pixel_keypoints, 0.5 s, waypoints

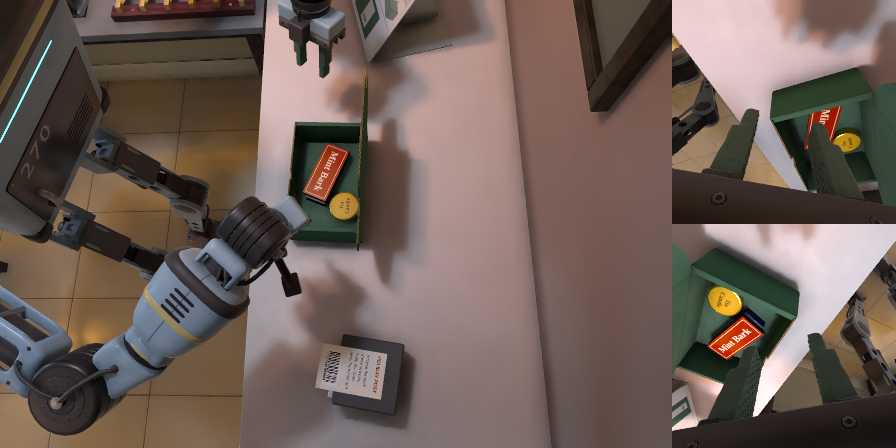R -88 11 866, 8 0 100, -78 62 6, 41. L -43 -299 971, -2 52 86, 81 51 -30, 43. Base. Camera 1005, -9 -30 -95

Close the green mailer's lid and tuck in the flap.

R492535439515486436484489438 L540141507554241488518236479
